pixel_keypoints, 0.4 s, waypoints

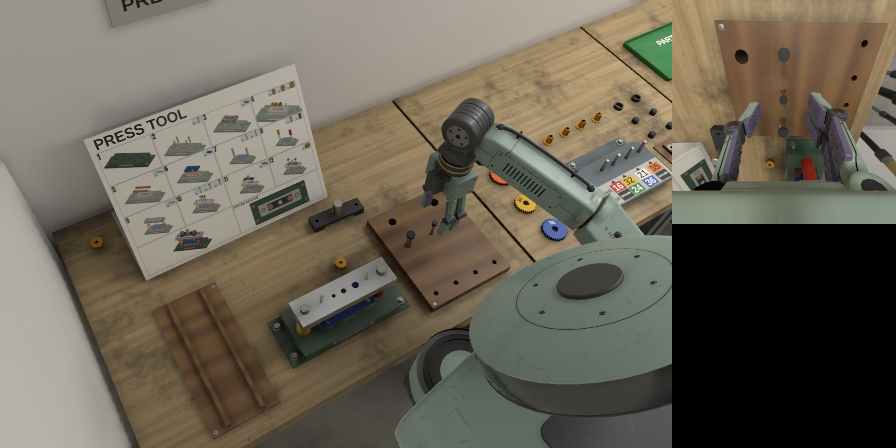R 204 -23 1218, -7 58 81, 52 71 -47, 60. Base. Camera 1931, 6 -57 -82

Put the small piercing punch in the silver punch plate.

R612425504588462504612503504 B500500500
